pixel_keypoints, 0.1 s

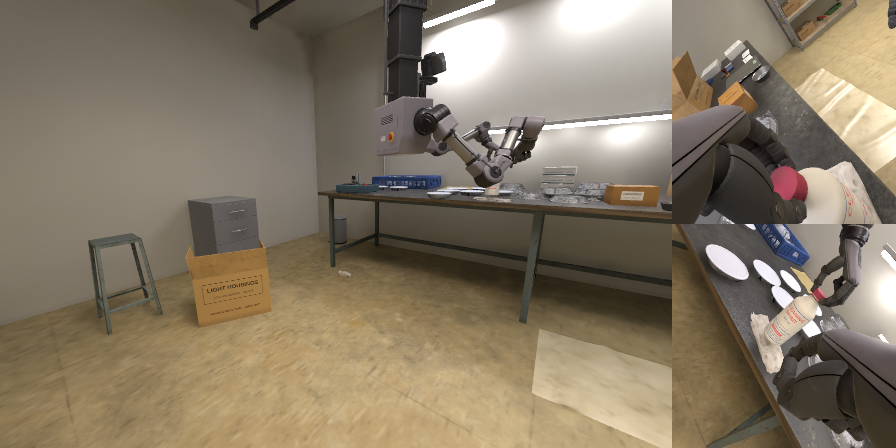R 936 -291 1338, 16 95 25, 19 -28 94, 0, tips 33 78 94, 26 110 121, 5 40 64, -11 38 58, -27 36 54. L 1003 -382 1655, 2 98 21, -73 -13 67, 27, tips 16 -25 124, 22 -66 125, 5 -67 125, -12 -43 55, -28 -40 51. Base. Camera 1037, -2 -98 -21

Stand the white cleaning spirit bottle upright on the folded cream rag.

R681378500t500500500i500499500m500500500r500500501l500500501 L659381501654411498659410505t505461484i498520493m500520491r500500500l500500500 B500500500
